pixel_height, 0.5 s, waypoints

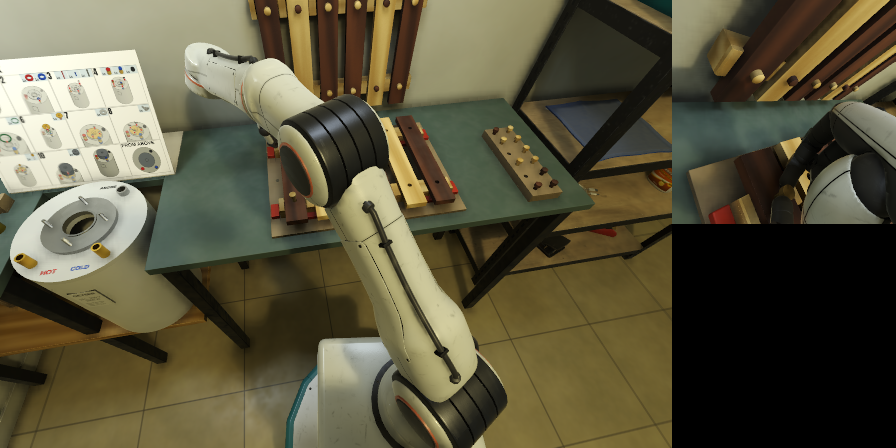R -134 553 682, 14 99 -4, 70 -7 71, 2, tips 24 50 154, 26 81 156, 9 64 89, -14 60 80, -31 60 72. Camera 603, 0 82 58, 100 0 0

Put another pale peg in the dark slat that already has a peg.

R287140048500500500504t500496500i500503500m500500500r500500500l501500500
